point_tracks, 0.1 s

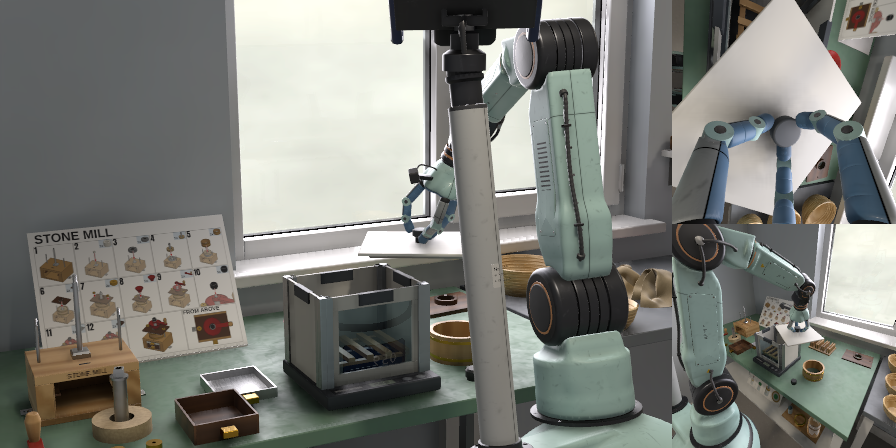R 167 15 1828, -38 86 35, -9 -41 91, 28, tips 0 -21 146, 21 11 146, -19 11 146. Base. Camera 665, -2 -98 -20
0: (447.0, 176.7, 1.786)
1: (423.3, 236.2, 1.806)
2: (419.1, 225.8, 1.850)
3: (0.000, -0.021, 0.146)
4: (0.021, 0.011, 0.146)
5: (-0.019, 0.011, 0.146)
base: (0.000, 0.000, 0.000)

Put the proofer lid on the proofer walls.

0: (427.9, 176.1, 1.779)
1: (403.9, 235.1, 1.796)
2: (398.4, 228.0, 1.826)
3: (0.000, -0.009, 0.141)
4: (0.005, 0.003, 0.139)
5: (-0.003, 0.002, 0.138)
